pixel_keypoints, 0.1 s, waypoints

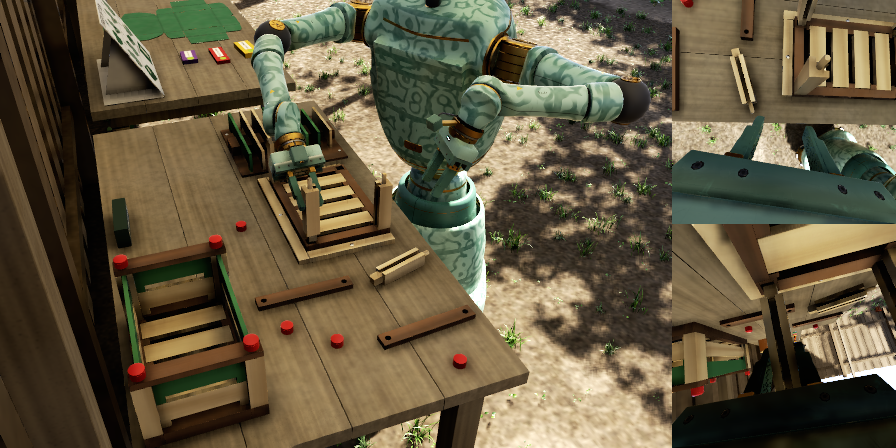R -54 -46 1343, 32 89 -33, 93 -22 29, 29. L 207 -87 1365, -43 77 47, -17 -58 80, 54. Base. Camera 869, 0 -81 -59

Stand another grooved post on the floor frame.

R457393500469467503478463497 L628390506587449489605475492 B500500500
